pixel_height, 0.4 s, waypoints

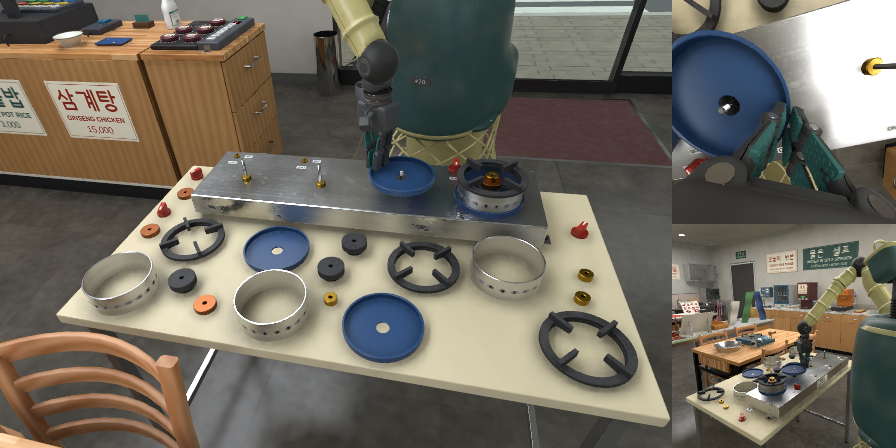R 70 530 906, 0 100 0, -73 0 69, 8. Base. Camera 665, -4 62 78, 100 6 0

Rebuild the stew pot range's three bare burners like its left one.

R377171098499500499493 B500500500
